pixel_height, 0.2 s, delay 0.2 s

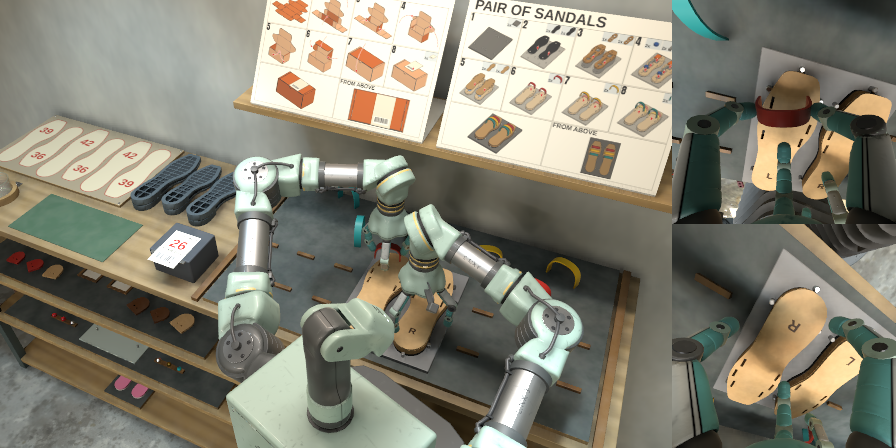R 155 991 859, 0 100 0, -92 0 40, 111, tips 0 -63 146, 55 32 146, -55 32 146. L 99 986 1032, -1 100 6, 95 -1 32, 62, tips 0 41 147, 36 -21 147, -29 -17 145. Base. Camera 1076, -1 65 76, 100 2 0

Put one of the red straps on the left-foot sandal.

R417311085500500500501t500499500i500500500m500500500 L387261084493528499485t500495499i495507499m500500500 B500500500
